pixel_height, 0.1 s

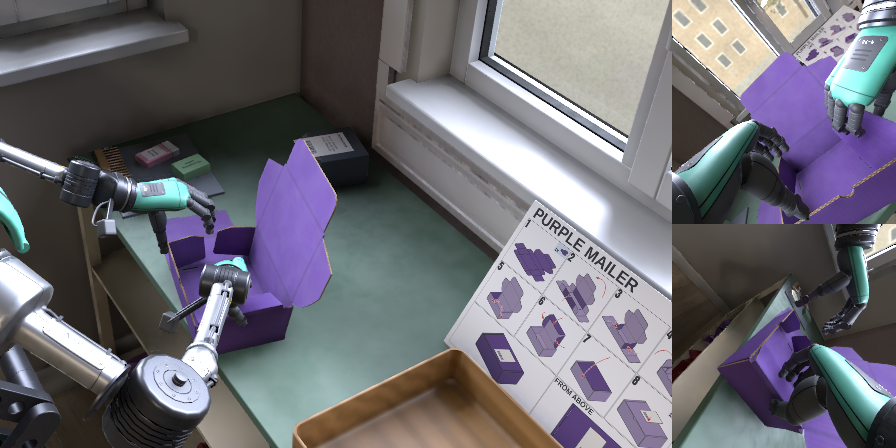R -122 1059 1087, 32 92 24, -48 -6 87, 34, tips 16 23 125, 20 71 125, 4 74 126, -12 68 121, -27 69 109. L -206 998 1214, 38 91 18, -87 42 -25, 71, tips 15 12 123, 21 -75 126, 4 -74 125, -12 -74 122, -27 -76 109. Base. Camera 1141, 3 62 78, 100 -5 0

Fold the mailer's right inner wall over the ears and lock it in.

R235312074498500500496t500504500i501500501m500500500r500500500l500501500 L195228142504518505495t500496501i500504500m500502500r500501500l500500500 B500500500
